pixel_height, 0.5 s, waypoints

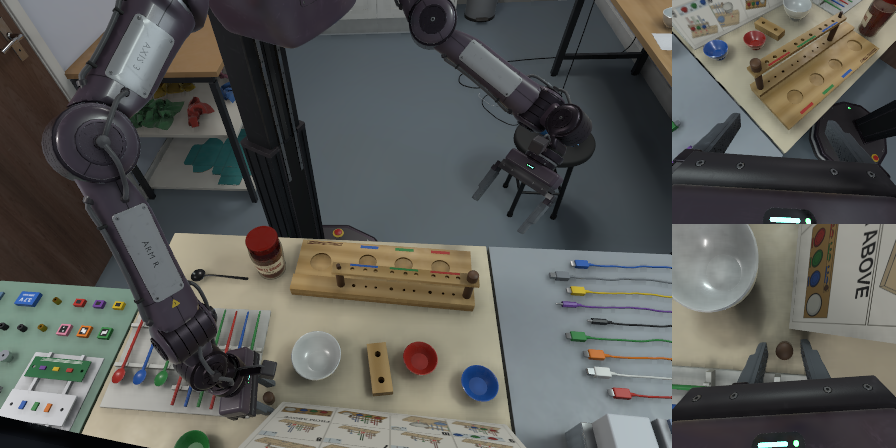R -204 814 242, 31 95 2, 6 0 -100, 42. L 292 674 567, -57 71 -41, -58 0 81, 110. Base. Camera 831, -7 77 63, 100 9 0

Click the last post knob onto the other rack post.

R267396018500500499460 L499210157
